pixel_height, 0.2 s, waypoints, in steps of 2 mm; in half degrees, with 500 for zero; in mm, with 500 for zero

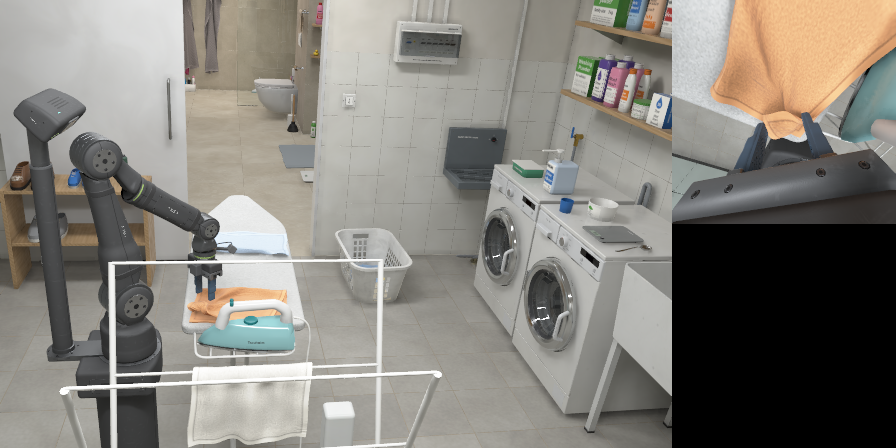R -338 977 1675, 0 100 0, 76 0 -65, 50. Camera 1928, 3 39 92, 100 -7 0

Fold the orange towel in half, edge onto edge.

R206277497500494500500
